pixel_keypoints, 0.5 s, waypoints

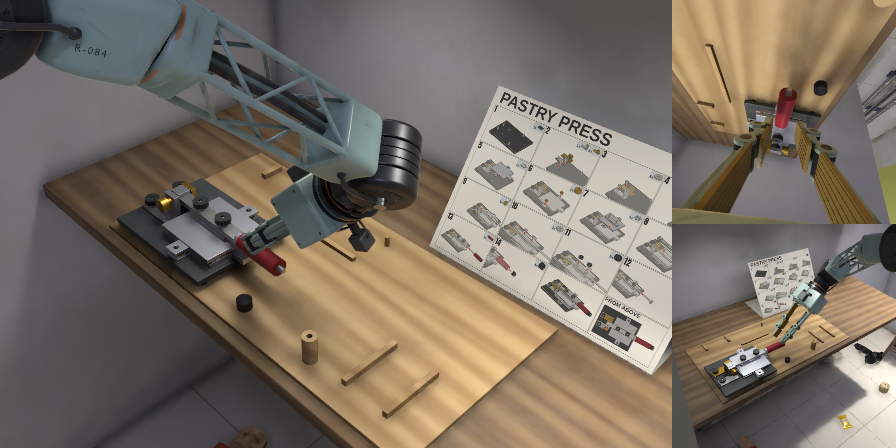R -107 15 1180, -49 25 84, -70 47 -54, 38. Base. Camera 844, 0 -80 -60

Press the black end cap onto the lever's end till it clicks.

R421453489422505487405547484
